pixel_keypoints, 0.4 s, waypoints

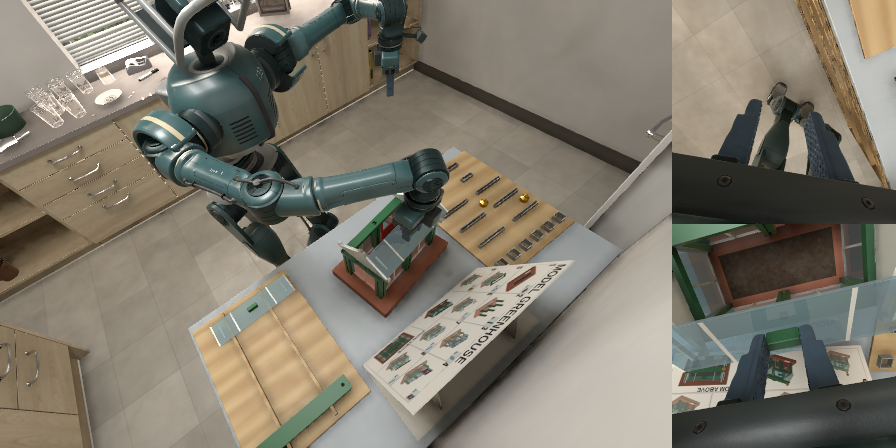R 178 16 722, 7 53 85, 69 -64 34, 29. L 166 -420 949, 13 57 81, -9 82 -57, 40. Base. Camera 1641, -13 -57 -81

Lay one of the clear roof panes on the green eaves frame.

R577470535568517537573509523 L553235500 B500500500
